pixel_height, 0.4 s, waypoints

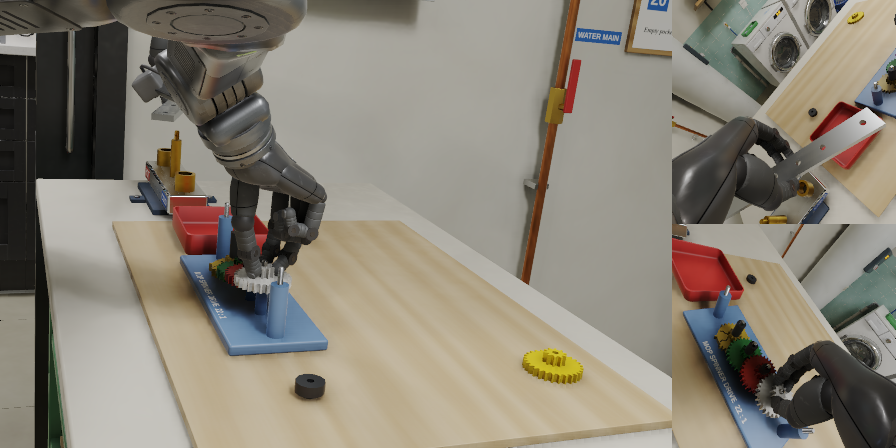R -45 278 799, -1 100 0, 64 1 77, 10, tips 15 35 124, 24 60 125, 6 61 125, -10 40 63, -21 39 57. L -197 174 1155, 0 100 0, -100 0 -1, 23, tips 15 -28 124, 24 -65 126, 6 -66 125, -10 -43 56, -22 -42 51. Base. Camera 355, 3 28 96, 99 -10 0

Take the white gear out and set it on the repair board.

R269226115501499499490t502511496i499494498m500494497r500500496l500500496 L181096182500500500486t502480493i498512496m500509497r500500500l500500500 B500500500
